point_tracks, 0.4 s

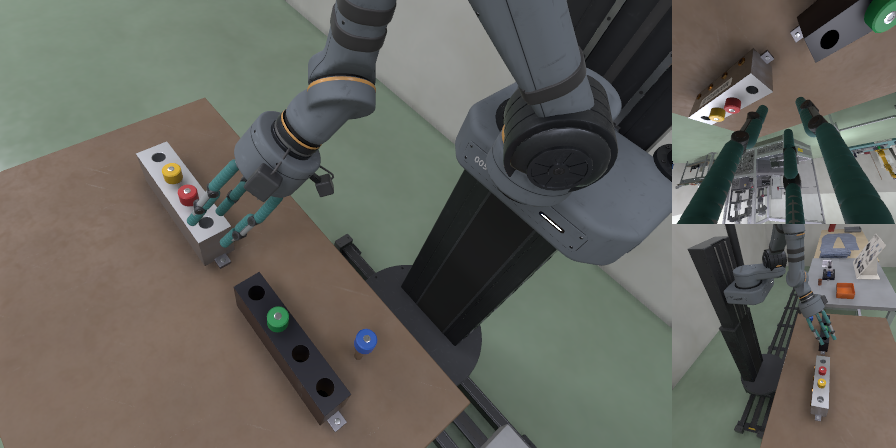R -185 -4 655, -65 52 56, 58 81 -9, 52. Base. Camera 726, 12 -57 -82
0: (257.5, 174.9, 0.588)
1: (202.2, 201.8, 0.658)
2: (227.9, 239.5, 0.652)
base: (0.000, 0.000, 0.000)

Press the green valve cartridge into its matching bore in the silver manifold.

0: (259.2, 189.7, 0.557)
1: (215.2, 224.2, 0.641)
2: (247.8, 257.6, 0.633)
